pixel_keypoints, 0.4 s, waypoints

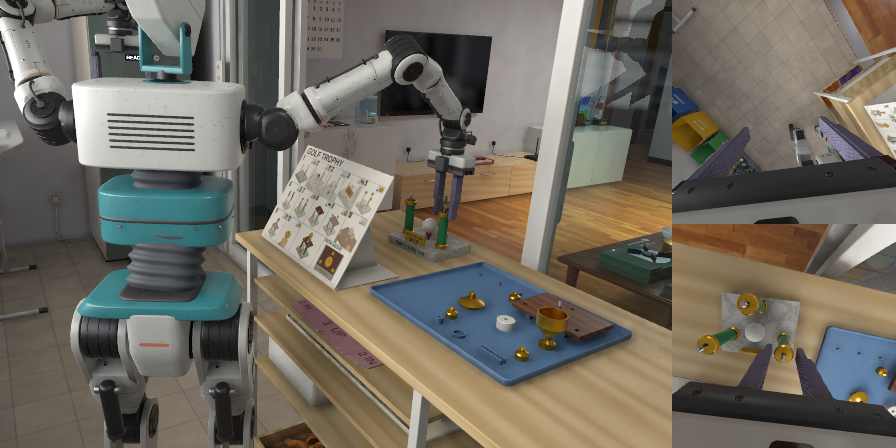R 299 -31 1529, -5 95 31, 57 29 -77, 44. L -604 -367 1598, -5 95 32, 100 3 5, 128. Base. Camera 567, 5 -95 -32

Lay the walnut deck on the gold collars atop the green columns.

R617399476604460478620470476 L287243500 B500500500
